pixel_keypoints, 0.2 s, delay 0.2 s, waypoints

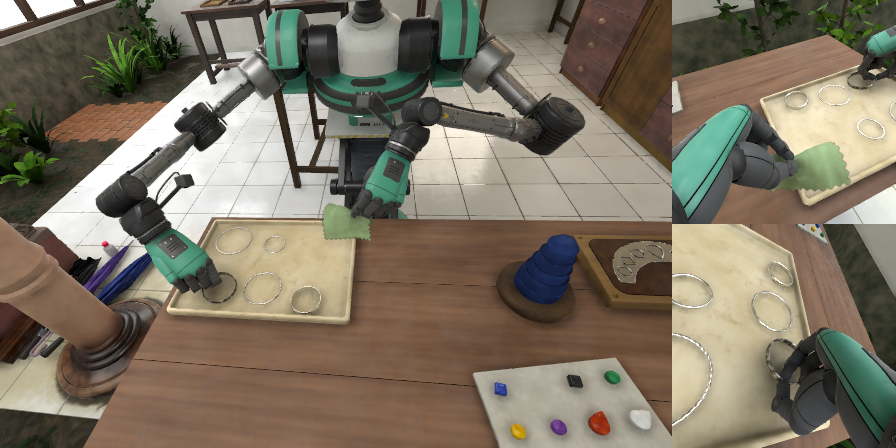R -258 120 627, 8 70 71, 81 37 -46, 0, tips 18 38 106, 19 52 108, 6 45 62, -10 42 56, -22 41 51. L 41 -25 628, -41 58 70, 19 -70 69, 0, tips 15 -37 125, 17 -50 125, 6 -45 63, -10 -43 56, -22 -42 51. Base. Camera 515, -9 -71 -70

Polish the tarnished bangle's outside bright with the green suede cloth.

R340511460364570466370576466t500503498i501497498m500500500r500501499l500501500 L550419500520475500519485500t501485495i502513494m500501501r500500500l501501501 B500500500
